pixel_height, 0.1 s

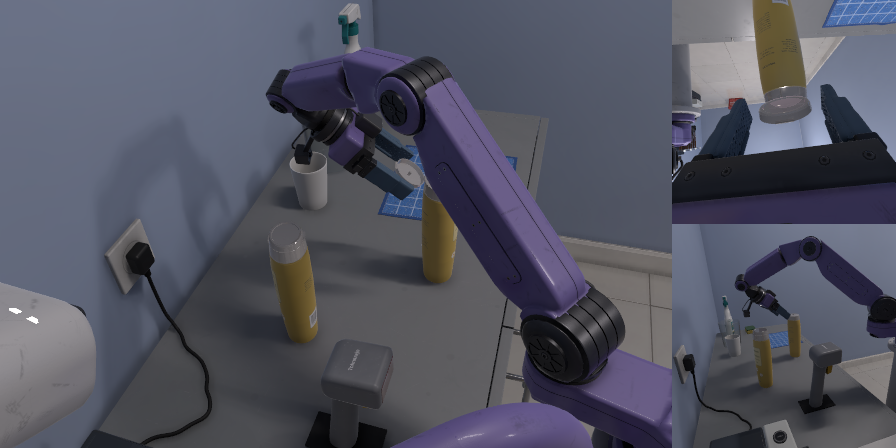R 58 559 753, 74 67 -6, 9 -1 100, 77. Camera 780, -5 66 75, 100 8 0

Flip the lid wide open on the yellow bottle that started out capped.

R401163241501500506517
